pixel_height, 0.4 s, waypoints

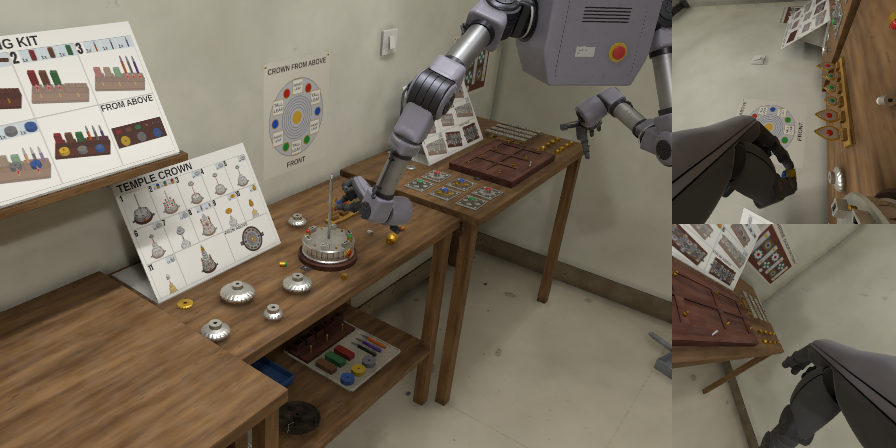R 867 700 2039, 35 92 19, 13 -25 96, 96, tips 15 -12 123, 26 105 124, 5 106 125, -16 106 122, -40 102 103. L 51 757 1623, -78 51 36, -12 45 -88, 2, tips 15 -34 124, 21 -57 125, 5 -45 63, -12 -43 56, -28 -40 50. Base. Camera 888, 2 45 89, 100 -5 0

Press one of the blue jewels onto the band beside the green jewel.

R584145188t500500500 L343218097474531517499t503487496i499512495m500500500r500500500l500500500 B500500500
